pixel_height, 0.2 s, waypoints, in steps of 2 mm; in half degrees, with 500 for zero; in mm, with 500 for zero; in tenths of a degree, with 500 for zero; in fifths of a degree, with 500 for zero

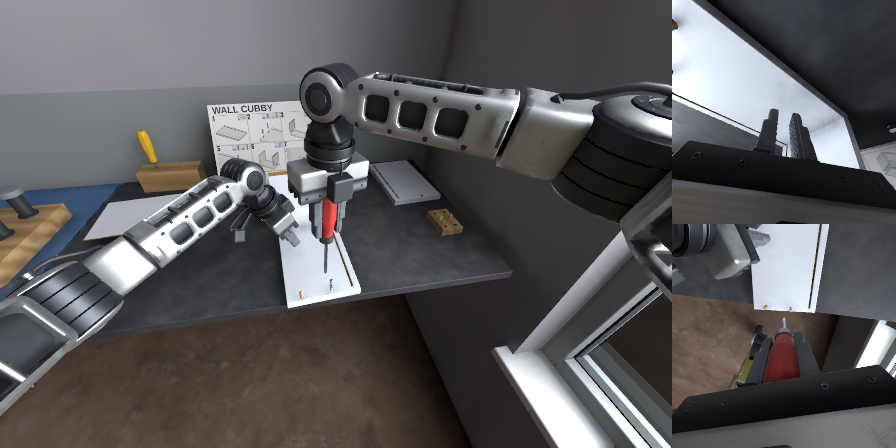R -16 290 352, -5 100 -1, 87 5 49, 27. L -106 432 480, 29 93 24, -64 0 77, 17. Base. Head 3 39. Camera 1293, 0 63 78, 100 0 0

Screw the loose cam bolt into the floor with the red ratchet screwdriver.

R329227497504493496490 L291237431 B500500500 E501500
